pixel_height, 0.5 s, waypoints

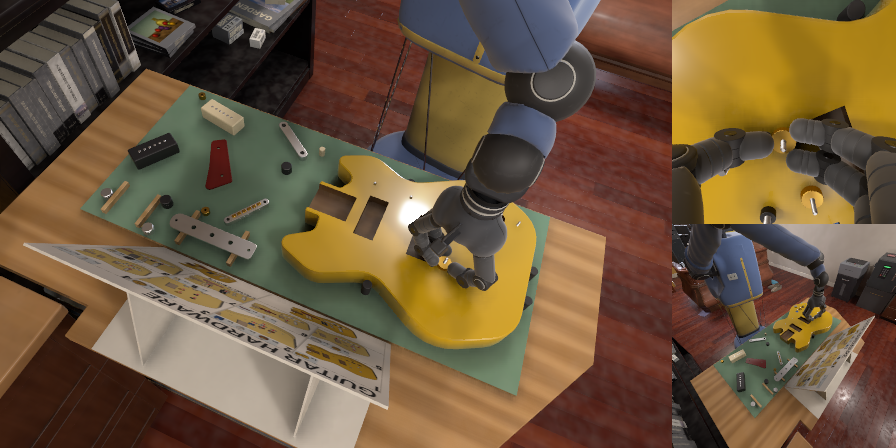R 229 657 338, 0 100 0, -64 0 77, 12, tips 0 -21 159, 15 14 160, -15 13 161. Base. Camera 716, 6 85 52, 100 -8 0

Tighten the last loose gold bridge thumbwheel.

R443262058500548500488t500509496i500494497m500496497 B500500500
